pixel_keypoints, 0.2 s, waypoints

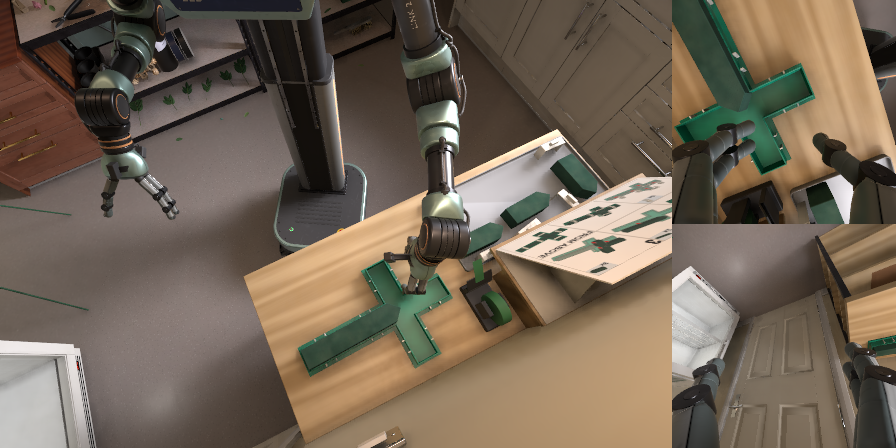R -451 -29 800, 0 85 53, 100 -1 1, 126, tips 0 -75 146, 12 74 147, -12 74 147. L 173 109 823, -6 36 93, 1 -93 36, 62, tips 0 40 145, 12 -39 146, -12 -39 146. Base. Camera 943, -7 -36 -93

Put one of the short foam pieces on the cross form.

R290404499274477498337476499 L588544501571538502574593499t500500500i500500500m500500500 B460531531
